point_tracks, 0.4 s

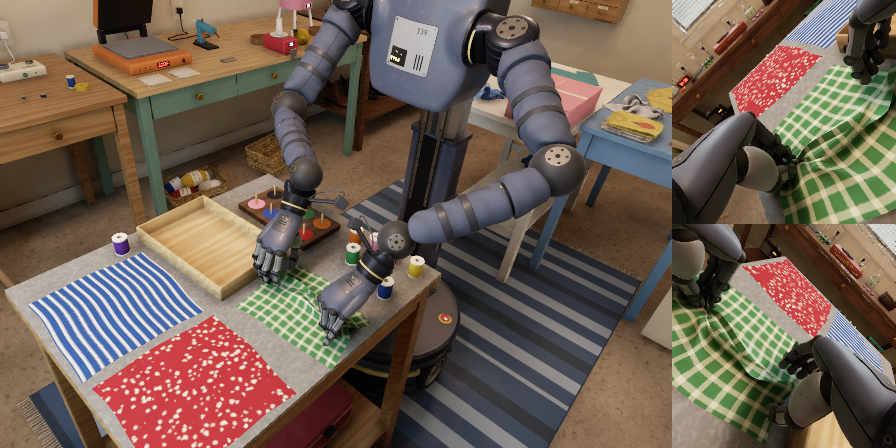R -115 107 1055, -6 83 56, -50 46 -73, 50, tips 15 14 124, 21 79 126, 4 79 125, -13 80 122, -28 81 109. L -11 201 958, -16 80 58, 82 -23 53, 0, tips 15 -35 125, 21 -49 125, 3 -47 125, -12 -47 122, -27 -87 110. Base. Camera 1525, 7 -80 -59
0: (282.6, 226.8, 0.988)
1: (291.9, 263.2, 1.081)
2: (273.4, 280.2, 1.029)
3: (0.015, 0.014, 0.124)
4: (0.021, 0.079, 0.126)
5: (0.004, 0.079, 0.125)
6: (-0.013, 0.080, 0.122)
7: (-0.028, 0.081, 0.109)
10: (339.1, 279.4, 0.888)
11: (333.5, 321.3, 0.964)
12: (325.3, 324.6, 0.953)
13: (0.015, -0.035, 0.125)
14: (0.021, -0.049, 0.125)
15: (0.003, -0.047, 0.125)
16: (-0.012, -0.047, 0.122)
17: (-0.027, -0.087, 0.110)
base: (0.000, 0.000, 0.000)

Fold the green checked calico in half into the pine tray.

0: (282.8, 230.9, 0.993)
1: (292.0, 266.8, 1.086)
2: (273.7, 283.8, 1.034)
3: (0.014, 0.014, 0.124)
4: (0.022, 0.080, 0.126)
10: (339.7, 280.1, 0.890)
11: (334.1, 322.4, 0.964)
12: (325.9, 325.7, 0.953)
13: (0.020, -0.076, 0.102)
14: (0.018, -0.026, 0.114)
15: (0.005, -0.036, 0.119)
16: (-0.012, -0.048, 0.122)
17: (-0.028, -0.088, 0.110)
